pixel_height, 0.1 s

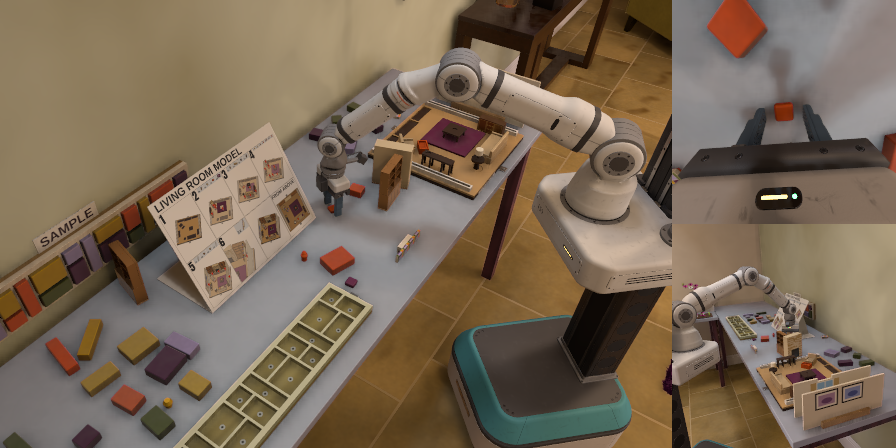R 6 1101 1270, 1 100 0, 48 0 -88, 50. Base. Camera 1102, 1 68 73, 100 -1 0

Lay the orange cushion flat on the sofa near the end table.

R332205000500500500473
